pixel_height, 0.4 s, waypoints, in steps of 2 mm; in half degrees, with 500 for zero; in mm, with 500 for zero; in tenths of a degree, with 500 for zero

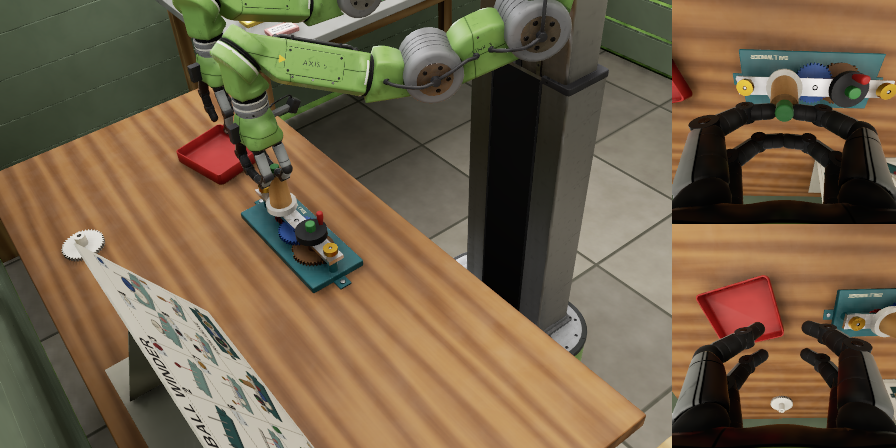R -293 780 1208, 0 100 0, 57 0 -82, 40, tips 18 -29 146, 18 28 147, -18 28 147, -18 -28 147. L -206 799 1026, 0 100 0, 57 0 -82, 12, tips 18 13 129, 18 -14 129, -18 -5 129, -18 5 128. Base. Camera 1780, -7 67 74, 100 10 0

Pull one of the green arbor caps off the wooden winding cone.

R227116501501501500501t500500500i500500500m500500500r500500500 L266176493500500500488t500479486i500531476m500529474r500473475 B500500500
